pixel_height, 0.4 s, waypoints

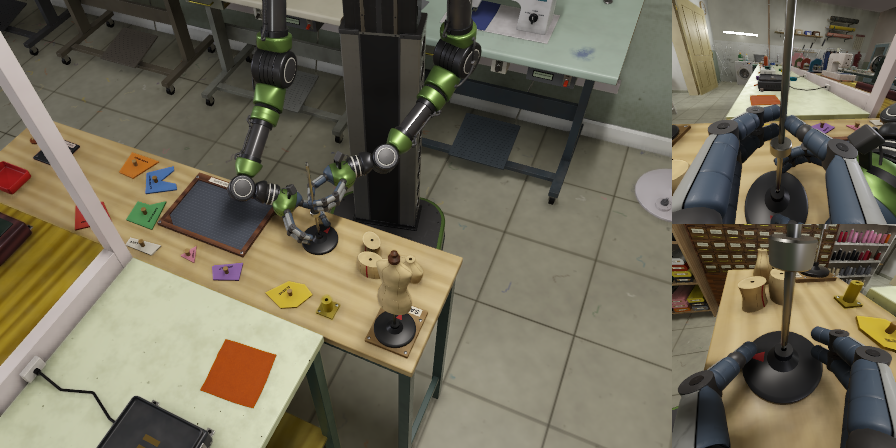R -159 1299 1034, 69 37 -62, -62 -14 -77, 60, tips 0 -39 146, 12 38 147, -12 38 147. L -151 1183 1034, -59 1 -81, -81 3 59, 2, tips 0 9 145, 12 -11 146, -12 -11 146. Base. Camera 1338, -6 78 63, 100 8 0

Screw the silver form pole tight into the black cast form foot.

R316232029500501500501t500500500i500500499m500500499 L314203148500501500498t500491496i500509497m500509496 B500500500
